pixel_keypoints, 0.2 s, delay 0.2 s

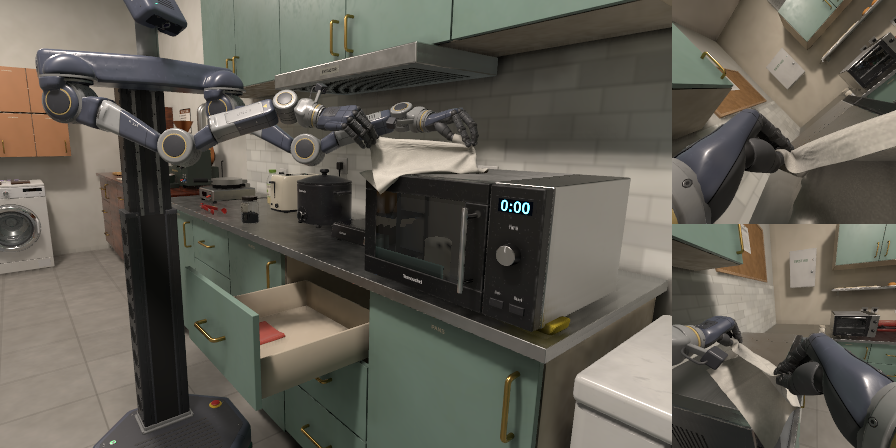R 92 -220 1081, 75 60 27, 49 -24 -84, 0, tips 13 43 125, 22 50 126, 4 51 127, -13 47 121, -27 49 109. L 335 -206 1085, 51 80 -32, -40 55 73, 0, tips 12 -44 124, 22 -50 125, 3 -52 127, -13 -47 122, -28 -49 109. Camera 1271, 0 -98 -19

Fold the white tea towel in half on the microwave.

R503341544531394530536388534t505522490i498488495m501492496r500501501l500500500 L600345528624398525629390525t506481492i498513495m501509495r500500500l500499500
